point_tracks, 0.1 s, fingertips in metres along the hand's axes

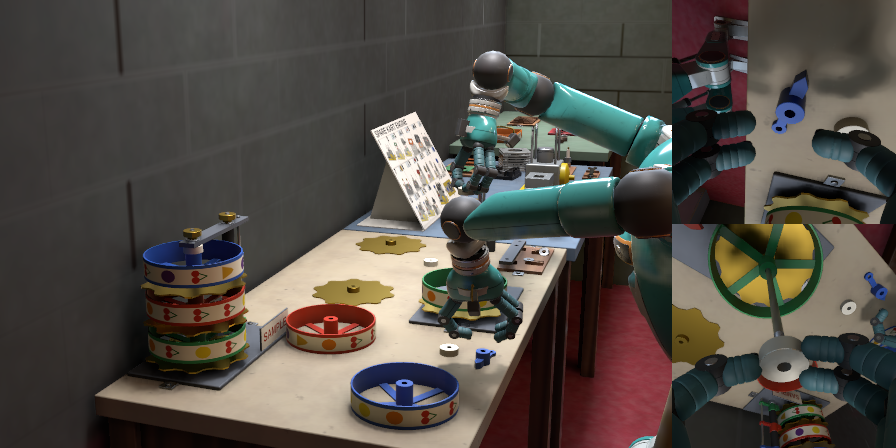R 245 -58 1681, -21 98 5, 33 11 -94, 23, tips 0 -22 129, 12 19 130, -12 17 131. L 246 189 1489, 21 84 51, -96 8 28, 36, tips 0 27 130, 12 -26 131, -12 -26 131. Base. Camera 597, -1 -97 -24
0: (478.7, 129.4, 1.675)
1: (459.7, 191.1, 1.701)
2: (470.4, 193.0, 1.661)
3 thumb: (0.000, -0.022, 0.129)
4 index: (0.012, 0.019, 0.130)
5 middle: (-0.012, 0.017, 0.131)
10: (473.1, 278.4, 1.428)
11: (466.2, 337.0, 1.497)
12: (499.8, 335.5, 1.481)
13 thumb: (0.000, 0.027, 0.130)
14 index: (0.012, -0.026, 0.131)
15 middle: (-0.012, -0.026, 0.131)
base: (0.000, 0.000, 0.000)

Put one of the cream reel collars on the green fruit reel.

0: (478.6, 132.6, 1.677)
1: (461.4, 194.5, 1.696)
2: (468.5, 195.9, 1.669)
3 thumb: (0.000, -0.010, 0.122)
4 index: (0.012, 0.008, 0.125)
5 middle: (-0.012, 0.007, 0.127)
10: (473.3, 278.3, 1.428)
11: (466.4, 336.9, 1.497)
12: (500.0, 335.5, 1.481)
13 thumb: (0.000, 0.028, 0.130)
